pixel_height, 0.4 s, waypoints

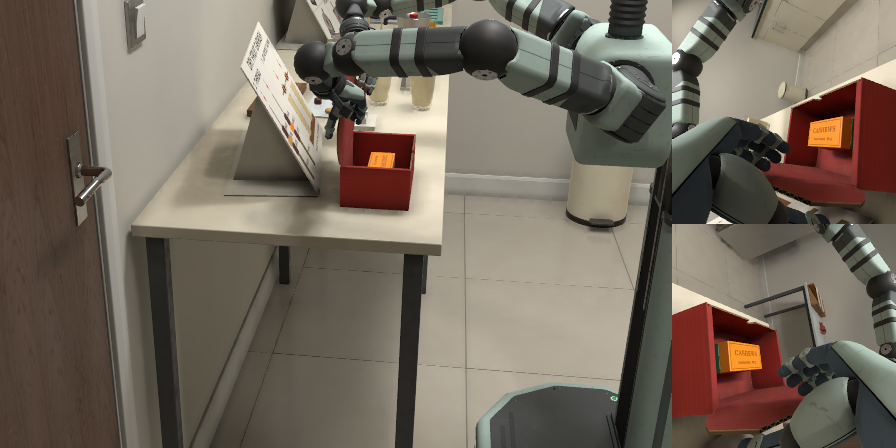R 55 528 1884, -23 93 -30, 47 -17 -87, 63, tips 13 2 105, 18 77 106, 4 77 105, -11 77 102. L 21 528 1626, -13 92 36, -68 17 -71, 63, tips 13 -2 104, 18 -77 106, 3 -77 105, -10 -77 102. Base. Camera 702, 0 41 91, 100 -1 0

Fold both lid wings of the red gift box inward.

R362086178490523493490t500510500i500495500m500497499r500494500 L347123178508477489485t500486500i500507500m500504500r500507500 B500500500
